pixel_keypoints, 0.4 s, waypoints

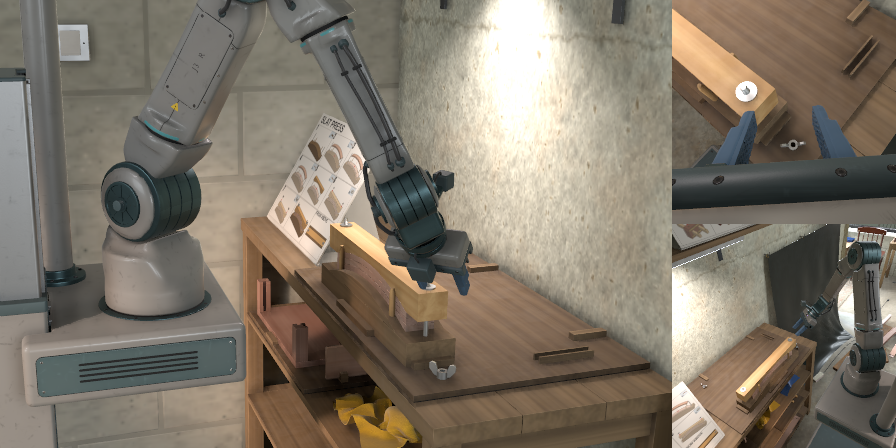R 159 87 1355, 31 55 78, 89 12 -44, 53. Base. Camera 596, 1 -97 -26

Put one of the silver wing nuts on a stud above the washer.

R591605509583659507630671510 B500500500
